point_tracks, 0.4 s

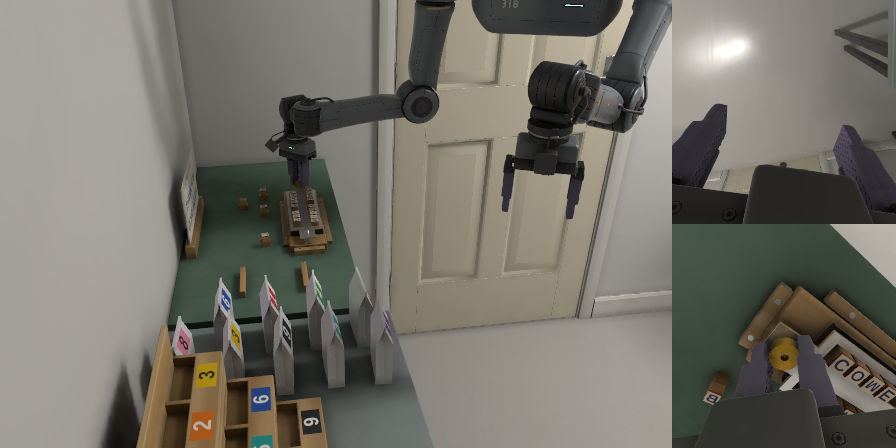R -103 -122 1696, 3 87 48, 82 26 -52, 25. L 346 -31 1034, 2 87 48, -95 -13 27, 94. Base. Camera 773, -2 -87 -48
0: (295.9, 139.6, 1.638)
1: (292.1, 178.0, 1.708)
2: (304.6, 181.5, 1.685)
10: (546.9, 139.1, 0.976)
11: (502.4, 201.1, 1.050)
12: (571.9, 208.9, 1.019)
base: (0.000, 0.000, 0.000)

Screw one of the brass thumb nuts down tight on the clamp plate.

0: (295.9, 139.9, 1.639)
1: (298.6, 177.5, 1.712)
2: (297.9, 182.7, 1.681)
10: (546.9, 139.1, 0.976)
11: (502.4, 201.2, 1.050)
12: (571.9, 209.0, 1.019)
